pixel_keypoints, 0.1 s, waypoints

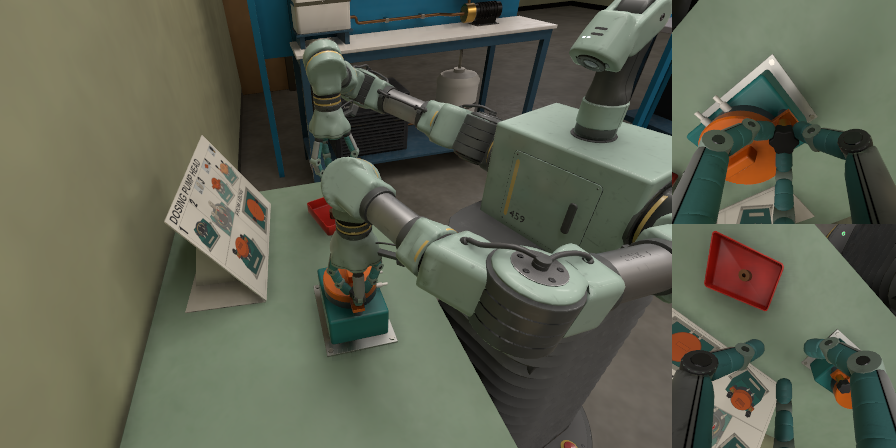R -8 -136 894, 7 80 60, 35 54 -76, 46, tips 0 -31 147, 27 15 147, -27 16 147. L 40 128 699, 7 79 60, 7 60 -80, 21, tips 0 19 146, 16 -9 146, -16 -9 146. Base. Camera 669, -7 -79 -60

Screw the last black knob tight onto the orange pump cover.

R492344500491408497501423503t500501499i500500500m500500500 L518526499518606509522591490t500485492i480511488m521512487 B500501500
